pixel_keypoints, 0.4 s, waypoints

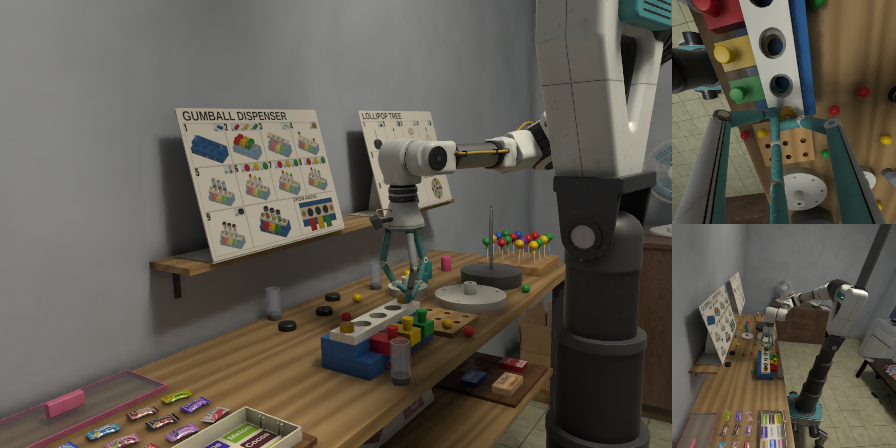R 147 153 1177, 4 99 16, -20 -14 97, 13, tips 0 -12 198, -13 3 189, -6 -12 193. Base. Camera 1235, -4 -99 -16

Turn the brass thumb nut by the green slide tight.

R565522503567607508564603497t500507499i516498507m504514503 B500500500
